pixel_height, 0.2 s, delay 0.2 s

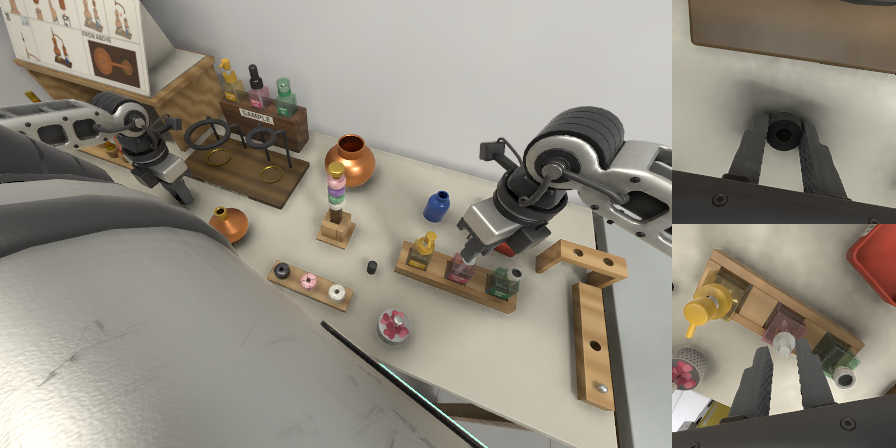R 223 390 202, 0 100 0, 92 0 39, 21. L -349 489 393, 0 100 0, 88 0 -47, 27. Base. Head 37 57. Camera 504, 0 84 54, 100 0 0

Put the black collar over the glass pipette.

R483252120 L179192026500499500496 B500500500
